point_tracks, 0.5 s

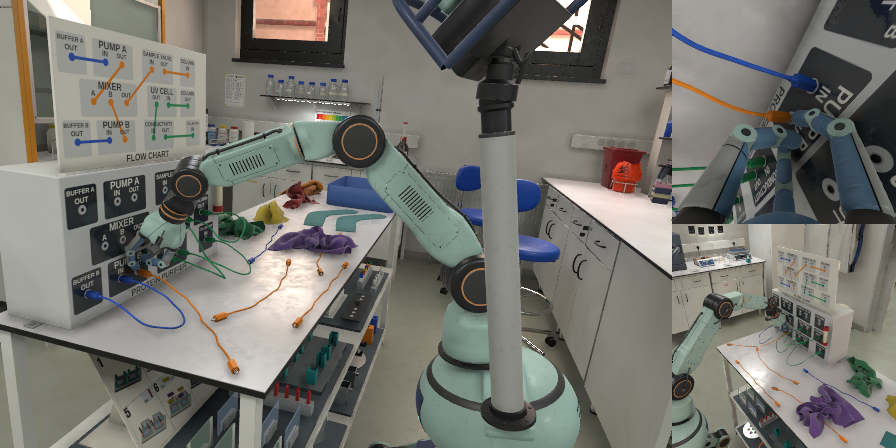R -431 94 993, -55 75 38, -76 -63 14, 18, tips 0 12 126, 16 10 146, -17 10 147. Base. Camera 455, 8 -96 -25
0: (165.5, 225.0, 0.947)
1: (150.4, 269.8, 0.991)
2: (138.6, 259.0, 0.996)
3: (0.000, 0.012, 0.126)
4: (0.016, 0.010, 0.146)
5: (-0.017, 0.010, 0.147)
base: (0.000, 0.000, 0.000)

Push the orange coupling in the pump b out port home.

0: (185.4, 212.6, 0.943)
1: (161.0, 259.1, 0.969)
2: (148.4, 242.1, 0.983)
3: (0.000, -0.022, 0.146)
4: (0.021, 0.012, 0.146)
5: (-0.020, 0.012, 0.147)
